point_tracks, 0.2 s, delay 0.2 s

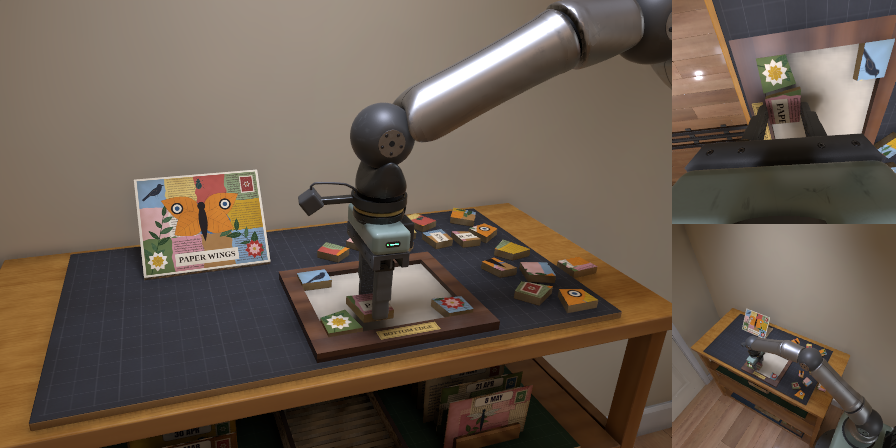R 50 100 759, -2 92 40, -26 -39 88, 46. Base. Camera 449, 1 -92 -40
0: (377.0, 215.0, 0.712)
1: (380.4, 310.5, 0.730)
2: (364.6, 285.6, 0.789)
base: (0.000, 0.000, 0.000)

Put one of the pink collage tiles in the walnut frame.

0: (375.4, 226.4, 0.713)
1: (378.5, 320.8, 0.733)
2: (363.6, 296.3, 0.789)
